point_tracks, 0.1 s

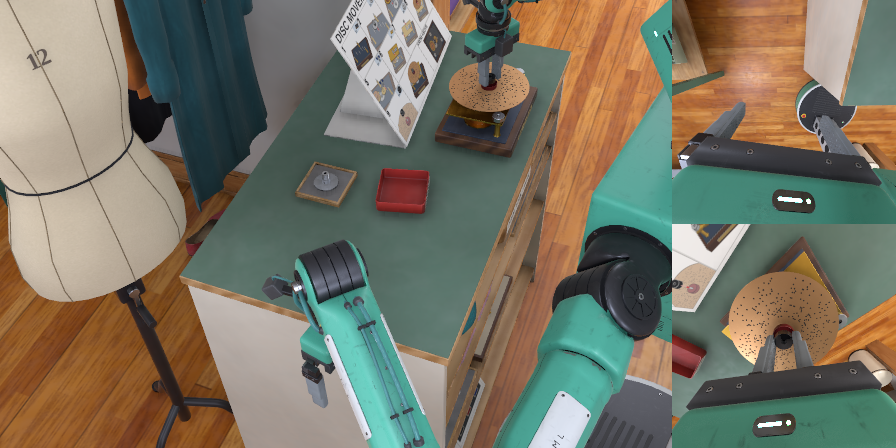R 327 -314 1733, 9 68 73, 80 -48 35, 25. L 12 202 1156, 9 67 73, 57 -64 52, 110. Base. Camera 1209, -9 -67 -73
0: (491.7, 26.9, 1.646)
1: (481.1, 79.7, 1.725)
2: (496.8, 70.7, 1.741)
10: (336.4, 315.6, 1.068)
11: (369.1, 333.1, 1.189)
12: (317.0, 400.0, 1.122)
base: (0.000, 0.000, 0.000)

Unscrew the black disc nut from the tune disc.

0: (491.5, 26.4, 1.646)
1: (487.4, 77.4, 1.728)
2: (490.5, 71.9, 1.740)
10: (336.5, 315.2, 1.068)
11: (369.1, 332.8, 1.190)
12: (317.0, 399.6, 1.122)
